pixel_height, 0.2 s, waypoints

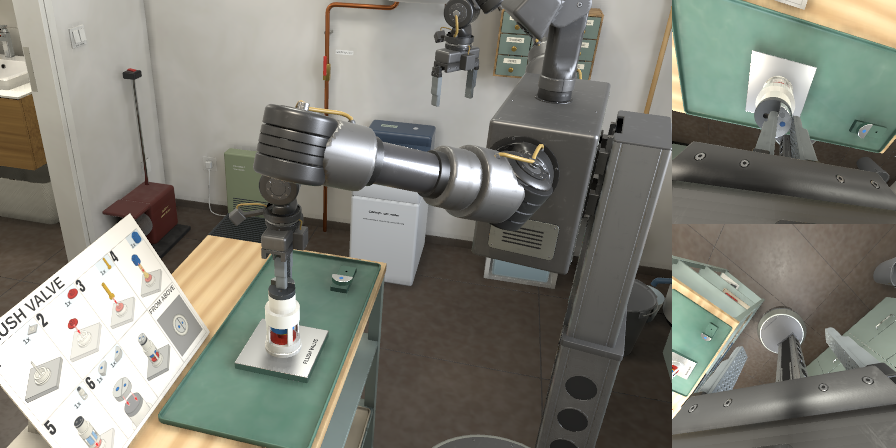R 303 456 1535, 0 100 0, 80 0 60, 110. L -87 665 1013, 0 100 0, 25 0 97, 19. Camera 838, 1 47 88, 100 -2 0

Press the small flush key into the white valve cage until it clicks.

R452096382 L283277175499500500482
